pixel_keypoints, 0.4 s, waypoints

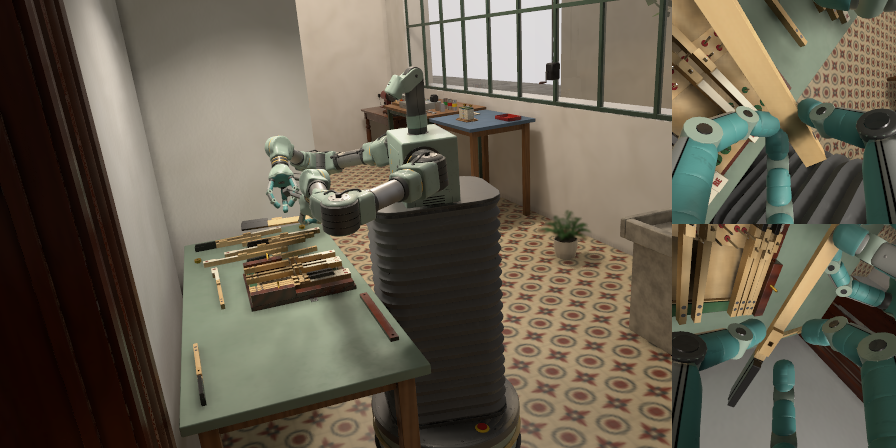R -172 -63 1871, 14 88 -45, -2 -45 -89, 32, tips 0 -24 147, 20 12 147, -21 12 146. L -79 -19 1839, -7 43 90, -16 -90 41, 11, tips 0 19 145, 6 -9 141, -5 -9 141. Base. Camera 771, -12 -94 -31

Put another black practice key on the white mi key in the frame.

R446445483451497486449484480t500500500i500499500m500500500 L476466499473481500476498498t500472484i481518482m519518482 B500500500
